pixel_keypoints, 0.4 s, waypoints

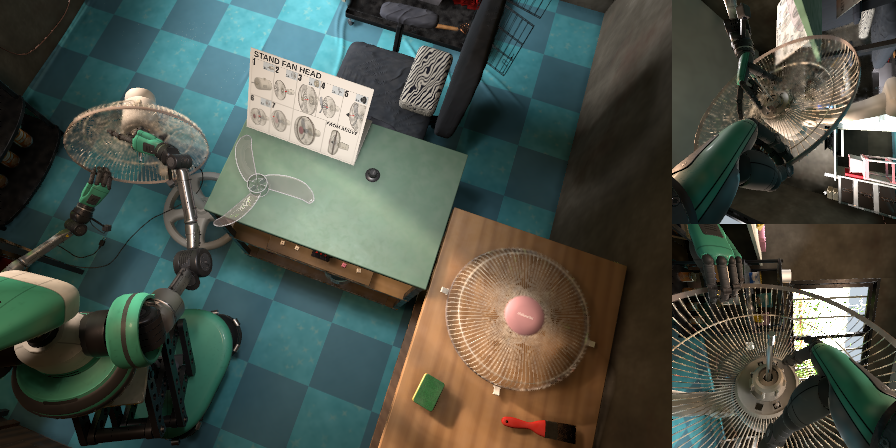R -661 -307 1544, -31 -60 73, -92 -2 -40, 96, tips 12 -19 120, 21 97 127, 5 153 102, -10 43 56, -22 42 51. L -852 -190 1651, -7 -88 47, -80 34 50, 0, tips 14 -42 124, 21 -54 125, 4 -58 123, -13 -56 119, -27 -56 108. Base. Camera 2259, 0 -28 -96

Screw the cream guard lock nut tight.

R315386504333364503296359504t499501500i500506498m500500500r500499500l500500500 L264463499268423500271420500t504472486i498519491m500502499r501502500l500500500 B500500500
